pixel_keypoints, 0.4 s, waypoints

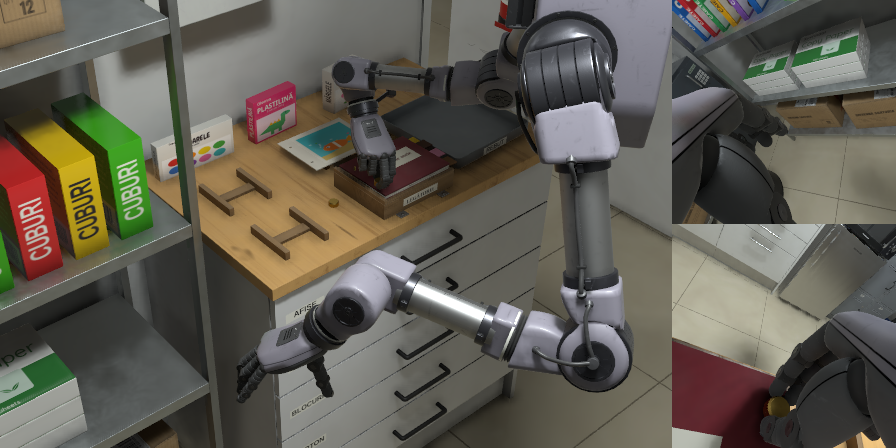R 93 -97 2095, 0 80 59, 39 55 -74, 18, tips 16 30 124, 22 62 125, 5 63 125, -12 43 56, -28 39 52. L -71 237 1467, 0 81 59, 98 11 -15, 96, tips 15 12 123, 26 -105 124, 5 -106 125, -16 -106 122, -40 -102 103. Base. Camera 1239, 0 -81 -59

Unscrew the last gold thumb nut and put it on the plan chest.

R543356499545420502539439497t499494500i501508499m500505500r500498505l500499504 L449647500
